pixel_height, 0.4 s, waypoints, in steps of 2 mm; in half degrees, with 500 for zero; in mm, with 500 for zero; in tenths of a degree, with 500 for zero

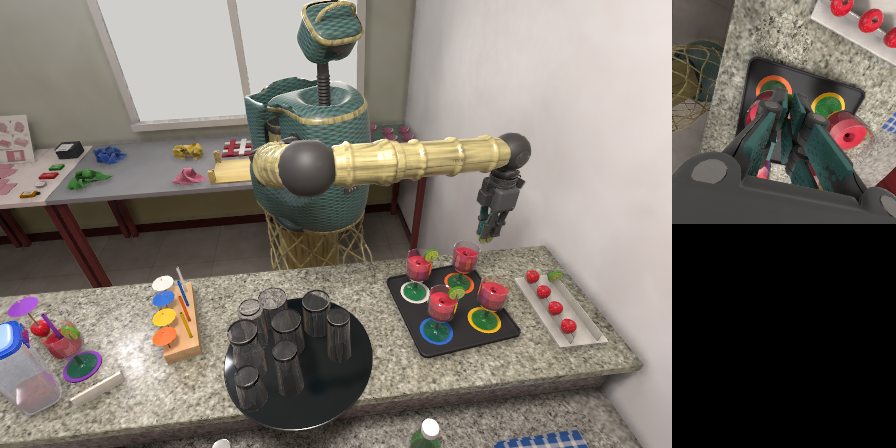R 394 646 793, 0 100 -1, 23 -1 -97, 6. Base. Camera 1954, -2 61 79, 100 2 0

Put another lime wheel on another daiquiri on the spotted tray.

R482230652502499501494 B500500500
